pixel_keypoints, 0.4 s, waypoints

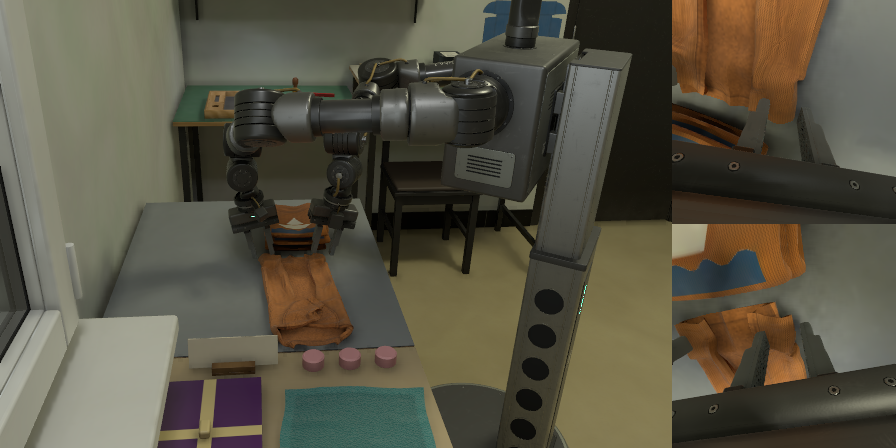R -31 60 1567, -25 89 39, 95 14 28, 34. L -179 66 1543, 17 88 44, -97 24 -10, 31. Base. Camera 770, 3 -90 -43

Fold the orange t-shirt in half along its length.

R495483505473546505496549506 L417487508417555507437549508 B500500500
